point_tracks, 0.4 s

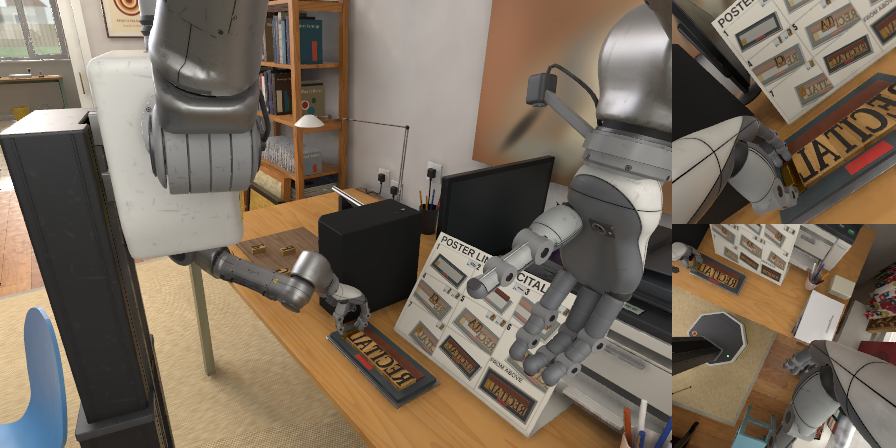R 145 82 370, -74 68 -1, 57 63 52, 104, tips 9 -10 133, 25 112 135, 7 113 135, -11 113 131. L 40 277 1147, 0 92 40, -84 22 -50, 36, tips 14 -25 134, 26 -77 135, 7 -77 135, -11 -43 71. Base. Camera 750, 0 -92 -40
0: (605.8, 224.0, 0.371)
1: (474.9, 277.7, 0.337)
2: (528.5, 353.2, 0.402)
3: (0.009, -0.010, 0.133)
4: (0.025, 0.112, 0.135)
5: (0.007, 0.113, 0.135)
6: (-0.011, 0.113, 0.131)
10: (350.6, 288.3, 1.099)
11: (341.3, 330.6, 1.133)
12: (358.5, 323.4, 1.161)
13: (0.014, -0.025, 0.134)
14: (0.026, -0.077, 0.135)
15: (0.007, -0.077, 0.135)
16: (-0.011, -0.043, 0.071)
base: (0.000, 0.000, 0.000)

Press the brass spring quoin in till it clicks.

0: (606.8, 224.5, 0.372)
1: (476.4, 277.8, 0.338)
2: (529.4, 353.2, 0.403)
10: (351.2, 289.9, 1.101)
11: (341.7, 332.0, 1.135)
12: (359.1, 324.8, 1.163)
13: (0.015, -0.024, 0.134)
